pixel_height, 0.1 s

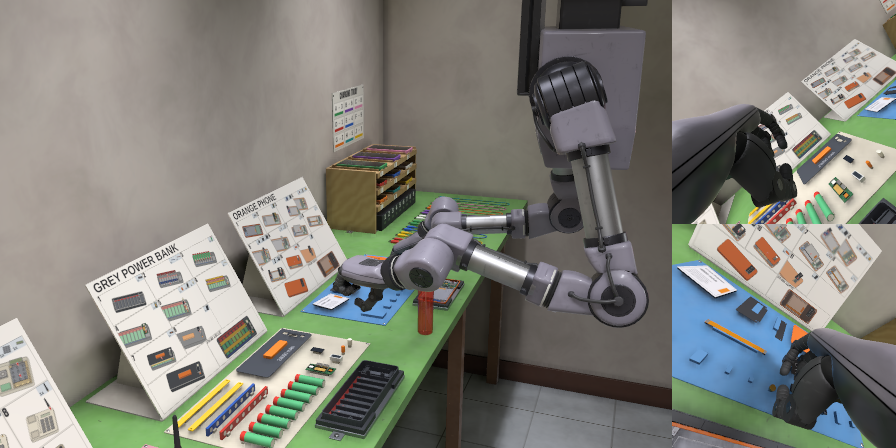R 181 728 1837, 0 100 0, -85 0 53, 5, tips 15 33 109, 22 61 110, 5 44 74, -11 40 66, -27 38 59. L 15 555 1285, -39 87 31, 68 50 -54, 10, tips 16 -29 108, 22 -64 110, 5 -43 74, -11 -40 66, -27 -37 59. Base. Camera 758, -1 30 96, 100 2 0

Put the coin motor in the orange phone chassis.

R405277024500500500499t500499500i500500500m500500500r500500500l500500499 L349298203500500500501t500501500i500500500m500500500r500500500l500499500 B500500500
